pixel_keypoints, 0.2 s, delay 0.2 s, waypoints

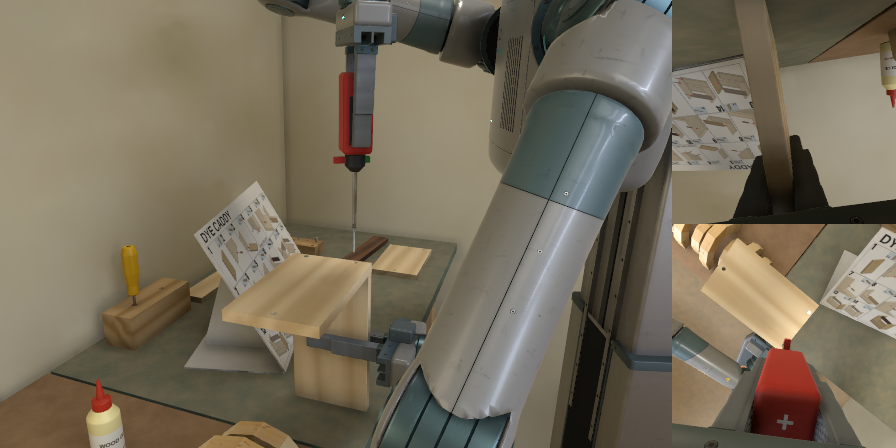R 29 -122 701, -3 95 30, -17 -30 94, 42. L -30 181 823, -94 -10 33, -35 28 -90, 15. Base. Camera 538, 0 -95 -30

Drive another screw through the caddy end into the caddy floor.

R525237504525377510517369496 L552685500478669508482660492 B500500500
